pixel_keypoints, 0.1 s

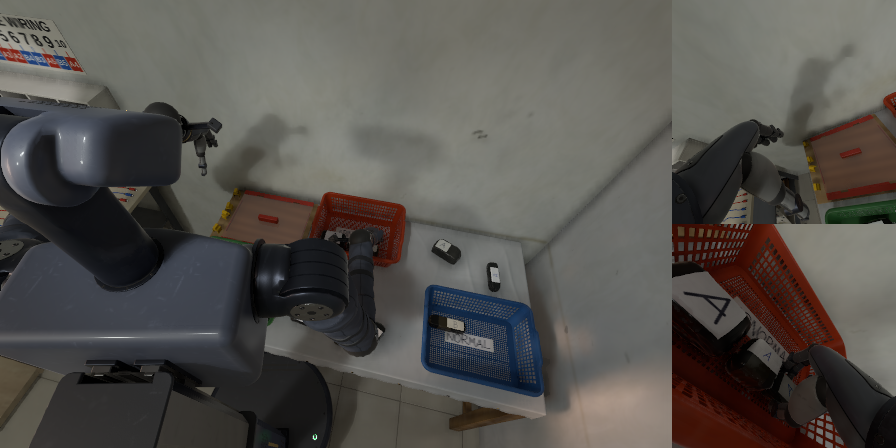R 130 92 1184, 23 63 74, 21 -78 59, 33, tips 16 21 125, 24 68 126, 7 68 125, -10 43 56, -22 41 51. L -362 -190 897, -2 60 80, 1 80 -60, 96, tips 15 12 123, 21 -106 124, 4 -106 125, -13 -107 122, -28 -104 102. Base. Camera 1780, 2 -60 -80

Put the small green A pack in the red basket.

R528506500532546497534525503t500498500i500502500m500502500r500500500l501499500 L358345500 B500500500
